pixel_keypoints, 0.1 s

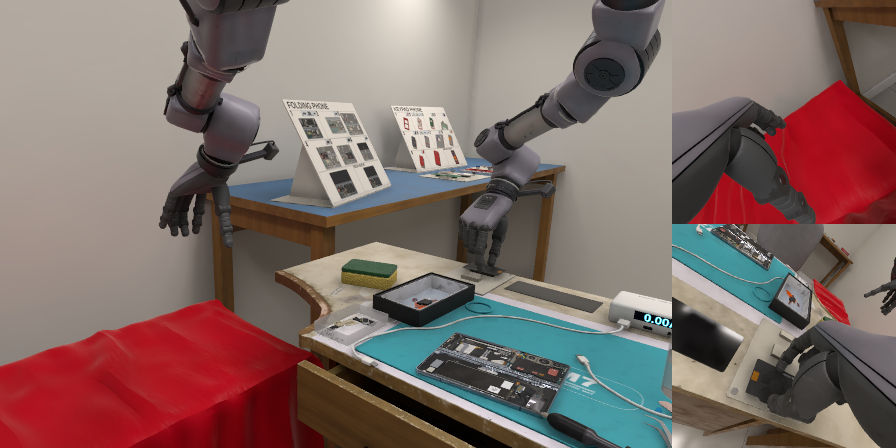R 302 77 961, -2 97 23, -78 13 -61, 17, tips 15 25 125, 23 71 125, 5 44 69, -11 40 61, -27 38 56. L -224 18 833, -2 97 23, 74 17 -65, 96, tips 15 12 123, 26 -105 124, 5 -106 125, -16 -106 122, -40 -102 103. Base. Camera 1077, 2 -97 -23

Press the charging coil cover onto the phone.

R652470499650555495643558504t501510498i500491498m500500498r500500499l500500498 L369412499
